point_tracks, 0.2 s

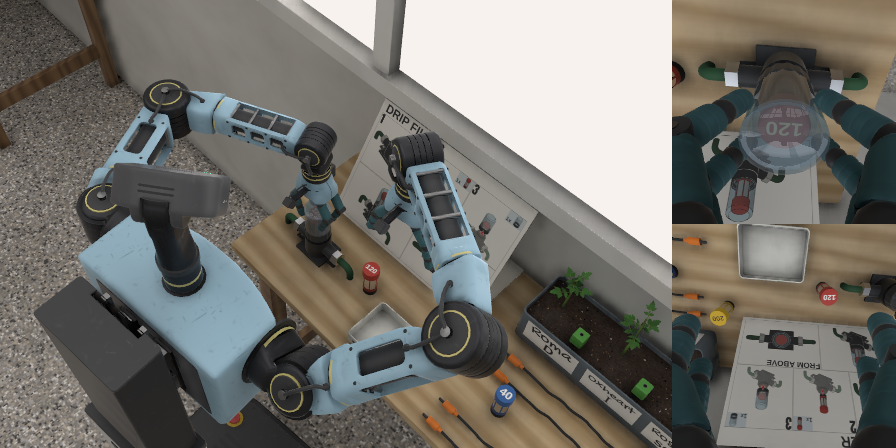R 125 22 1337, -1 58 81, -75 -54 38, 112, tips 19 -66 131, 19 66 131, -19 66 131, -19 -66 131. L -39 -23 1617, 0 58 81, -73 -56 40, 41, tips 19 29 131, 19 -29 131, -19 -29 131, -19 30 131. Base. Camera 1444, 0 -58 -82
0: (411.1, 194.3, 1.239)
1: (434.8, 256.2, 1.312)
2: (376.6, 215.7, 1.362)
3: (0.019, -0.066, 0.131)
4: (0.019, 0.066, 0.131)
5: (-0.019, 0.066, 0.131)
6: (-0.019, -0.066, 0.131)
10: (315.7, 177.0, 1.519)
11: (306.6, 204.4, 1.629)
12: (327.0, 220.2, 1.605)
13: (0.019, 0.029, 0.131)
14: (0.019, -0.029, 0.131)
15: (-0.019, -0.029, 0.131)
16: (-0.019, 0.030, 0.131)
base: (0.000, 0.000, 0.000)

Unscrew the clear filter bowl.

0: (410.9, 194.4, 1.239)
1: (434.7, 256.2, 1.312)
2: (376.5, 215.8, 1.362)
10: (315.6, 177.0, 1.517)
11: (310.7, 200.0, 1.634)
12: (322.6, 224.1, 1.597)
13: (0.019, 0.034, 0.131)
14: (0.019, -0.034, 0.131)
15: (-0.019, -0.034, 0.131)
16: (-0.019, 0.034, 0.131)
